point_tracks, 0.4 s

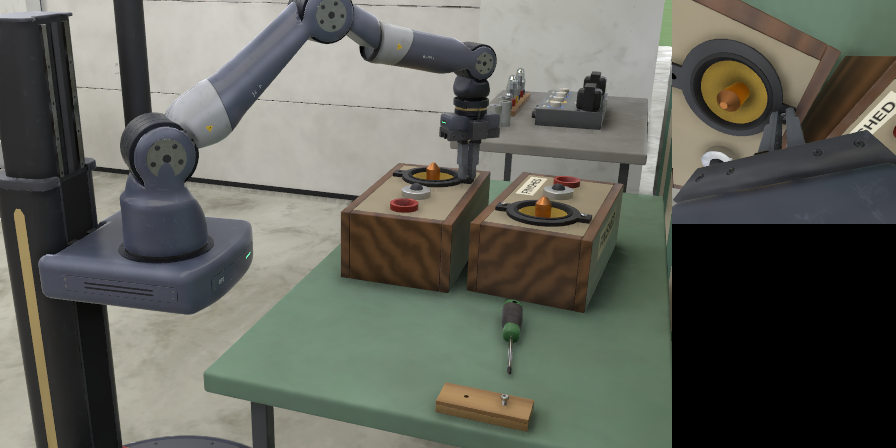R 267 -105 1563, 0 94 33, 95 -10 29, 9. Base. Camera 575, 0 -94 -33
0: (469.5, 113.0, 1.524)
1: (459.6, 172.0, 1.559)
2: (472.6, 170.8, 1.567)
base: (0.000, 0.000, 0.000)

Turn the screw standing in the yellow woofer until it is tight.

0: (470.0, 113.0, 1.523)
1: (457.6, 172.2, 1.558)
2: (475.5, 170.5, 1.569)
